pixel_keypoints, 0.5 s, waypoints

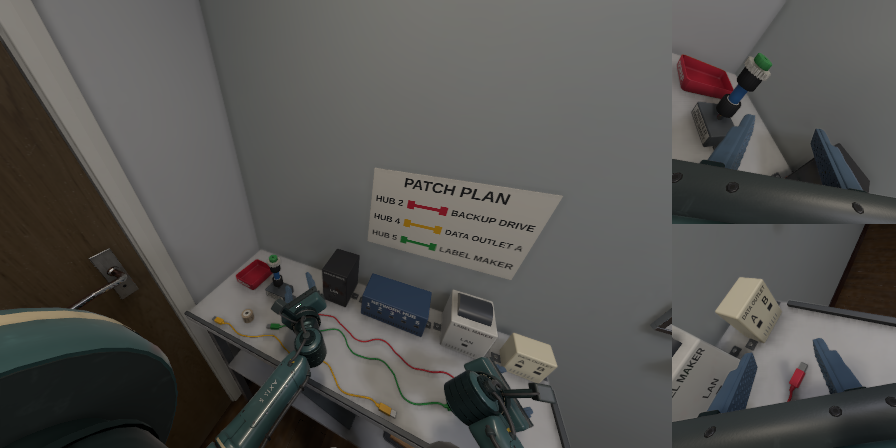R 381 359 485, 76 35 54, 20 68 -71, 63. L -111 177 666, -27 -44 86, 83 -56 -2, 63. Base. Camera 1435, 0 -83 -55

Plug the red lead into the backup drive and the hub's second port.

R626712665650713587667774579 L486629580479602597458625538 B500500500
